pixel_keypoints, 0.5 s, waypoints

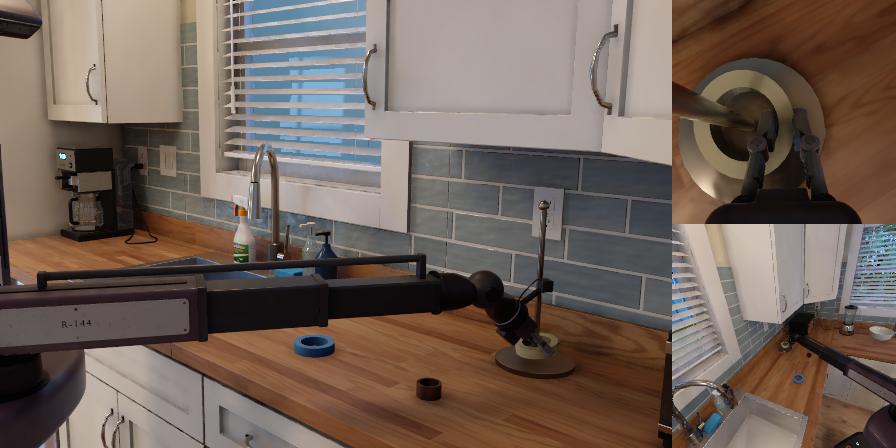R 419 250 1379, 70 64 33, 29 17 -94, 13. Camera 531, 1 -98 -17

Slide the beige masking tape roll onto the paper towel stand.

R672632505702689500708693509
